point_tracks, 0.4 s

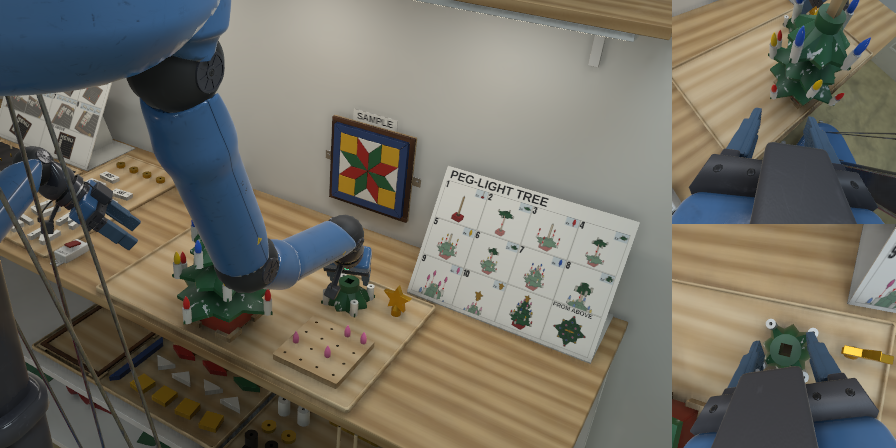R 30 113 1580, 6 42 91, 99 12 -12, 62. L -416 17 1464, 68 56 47, 15 52 -84, 62. Base. Camera 989, 4 -85 -52
0: (345.9, 254.0, 1.472)
1: (330.2, 272.6, 1.585)
2: (367.1, 277.3, 1.575)
10: (79.2, 197.0, 1.408)
11: (127.6, 242.4, 1.430)
12: (131.3, 220.9, 1.499)
base: (0.000, 0.000, 0.000)

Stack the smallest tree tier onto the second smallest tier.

0: (345.7, 257.7, 1.477)
1: (330.1, 276.0, 1.590)
2: (366.9, 280.7, 1.580)
10: (79.2, 197.1, 1.408)
11: (127.6, 242.4, 1.430)
12: (131.3, 220.9, 1.499)
